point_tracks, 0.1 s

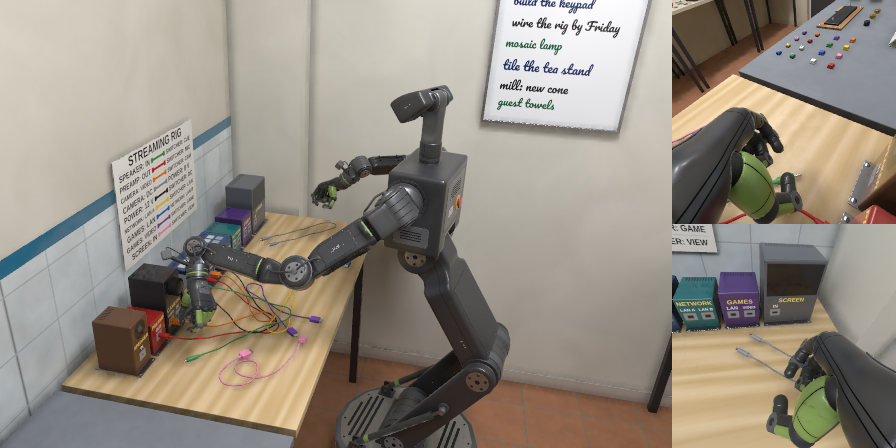R -60 -60 2206, -35 94 3, -74 -29 60, 11, tips 17 28 106, 17 65 108, 7 43 74, -10 40 66, -21 39 59. L -405 283 1579, -39 92 9, -65 -35 67, 14, tips 17 -26 106, 17 -67 108, 6 -44 74, -10 -40 66, -22 -39 60. Base. Camera 1826, 4 -91 -42
0: (330.0, 177.0, 2.203)
1: (322.0, 208.3, 2.197)
2: (316.0, 206.0, 2.216)
3: (0.017, 0.028, 0.106)
4: (0.017, 0.065, 0.108)
5: (0.007, 0.043, 0.074)
6: (-0.010, 0.040, 0.066)
7: (-0.021, 0.039, 0.059)
10: (200.8, 288.0, 1.568)
11: (181.2, 325.6, 1.590)
12: (187.3, 331.5, 1.567)
13: (0.017, -0.026, 0.106)
14: (0.017, -0.067, 0.108)
15: (0.006, -0.044, 0.074)
16: (-0.010, -0.040, 0.066)
17: (-0.022, -0.039, 0.060)
base: (0.000, 0.000, 0.000)

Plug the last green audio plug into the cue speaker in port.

0: (329.6, 177.1, 2.201)
1: (321.6, 208.4, 2.195)
2: (315.6, 206.1, 2.214)
3: (0.017, 0.028, 0.107)
5: (0.007, 0.044, 0.074)
6: (-0.010, 0.040, 0.065)
10: (200.4, 288.7, 1.567)
11: (180.9, 326.3, 1.589)
12: (187.1, 332.3, 1.566)
15: (0.006, -0.043, 0.075)
16: (-0.010, -0.040, 0.067)
17: (-0.021, -0.039, 0.060)
base: (-0.008, -0.012, -0.048)
